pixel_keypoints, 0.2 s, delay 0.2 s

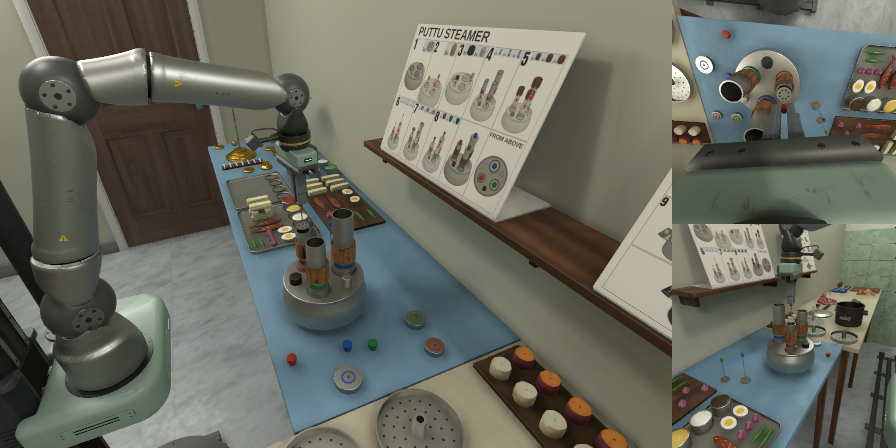R -81 -60 817, 4 85 52, -52 -43 74, 9. Base. Camera 1510, -4 -85 -52

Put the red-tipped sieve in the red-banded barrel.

R459402520466478523463472515 B500500500
